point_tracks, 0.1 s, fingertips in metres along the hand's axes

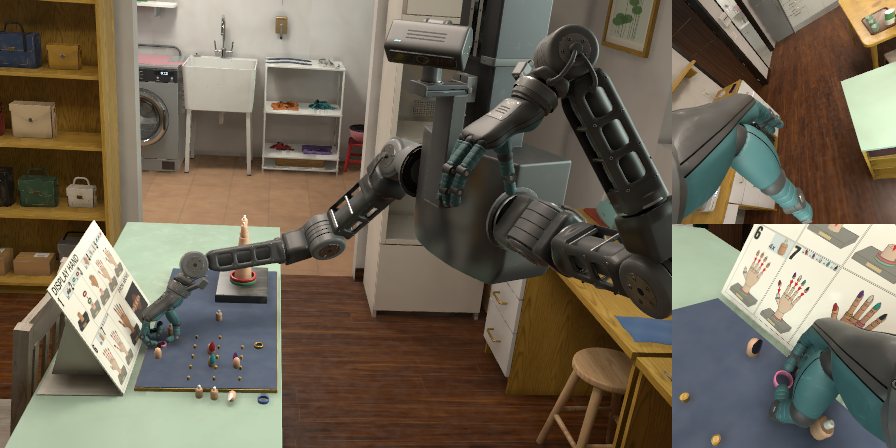R -444 310 1834, 5 99 12, -89 10 -45, 10, tips 17 28 107, 18 62 108, 6 43 74, -10 41 66. L 205 -48 1036, -7 93 35, 89 -10 44, 96, tips 15 12 123, 21 -106 124, 4 -106 125, -13 -107 122. Base. Camera 980, 7 -93 -35
0: (156.3, 298.9, 1.820)
1: (165.9, 344.1, 1.840)
2: (154.2, 346.2, 1.827)
3 thumb: (0.017, 0.028, 0.107)
4 index: (0.018, 0.062, 0.108)
5 middle: (0.006, 0.043, 0.074)
6 ring: (-0.010, 0.041, 0.066)
10: (489.6, 107.1, 0.993)
11: (509.4, 186.7, 1.061)
12: (444.1, 193.2, 1.010)
13 thumb: (0.015, 0.012, 0.123)
14 index: (0.021, -0.106, 0.124)
15 middle: (0.004, -0.106, 0.125)
16 ring: (-0.013, -0.107, 0.122)
base: (0.000, 0.000, 0.000)

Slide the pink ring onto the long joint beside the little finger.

0: (156.4, 299.1, 1.820)
1: (165.3, 344.5, 1.840)
2: (155.1, 346.3, 1.828)
3 thumb: (0.017, 0.031, 0.105)
4 index: (0.019, 0.059, 0.105)
5 middle: (0.006, 0.043, 0.071)
6 ring: (-0.010, 0.041, 0.063)
10: (489.5, 107.2, 0.993)
11: (509.3, 186.8, 1.061)
12: (444.1, 193.3, 1.010)
